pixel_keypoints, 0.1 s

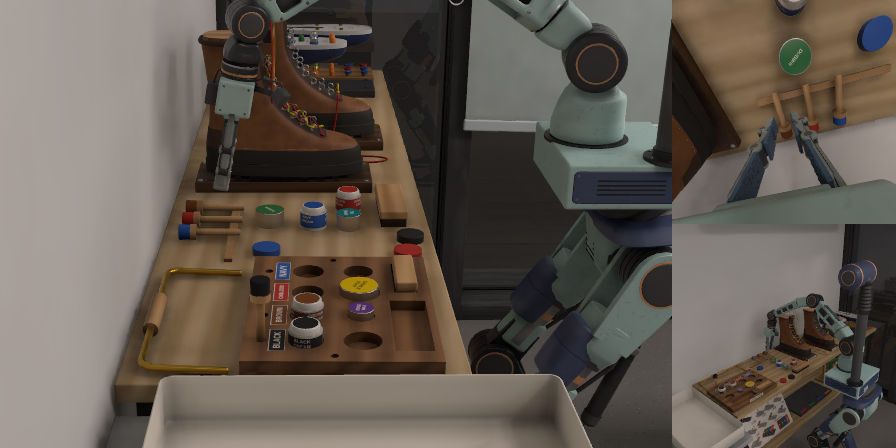R -202 -87 1884, -18 92 35, 3 36 -93, 26. Base. Camera 687, 1 -93 -37

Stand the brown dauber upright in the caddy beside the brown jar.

R396335504387424504385436504 B500500500
